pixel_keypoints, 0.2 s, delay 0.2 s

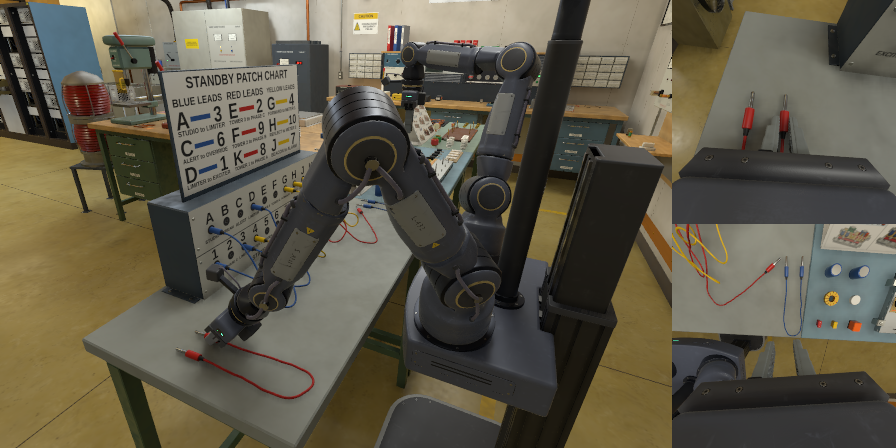R 240 -317 1217, -1 90 43, 30 -41 86, 25. L -246 226 747, -62 55 56, 40 -39 83, 12. Base. Camera 544, 1 -90 -43

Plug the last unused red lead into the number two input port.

R574299500 L414576445384618436379627448
